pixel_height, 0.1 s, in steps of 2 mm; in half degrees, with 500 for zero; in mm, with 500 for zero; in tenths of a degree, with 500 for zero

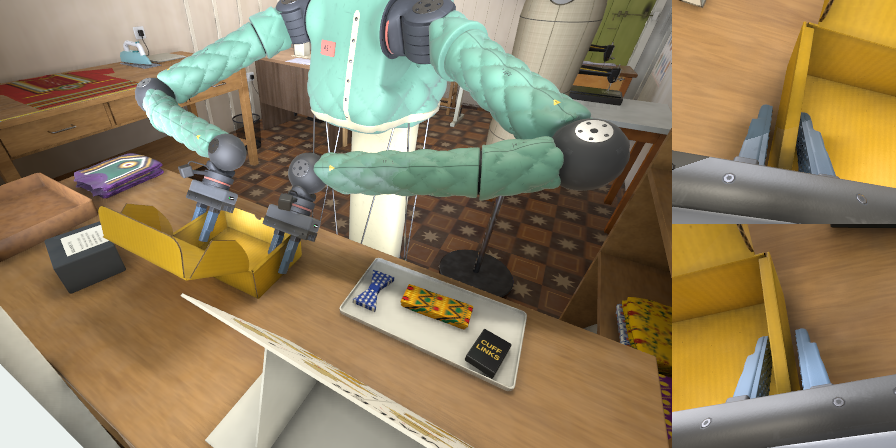R -326 505 654, -32 76 -57, -88 0 48, 24. L -124 505 546, -32 76 -56, -87 -1 49, 24. Base. Camera 1390, 0 59 81, 100 0 0

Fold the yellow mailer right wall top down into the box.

R197230447497500502500 L275262447496499502500 B500500500
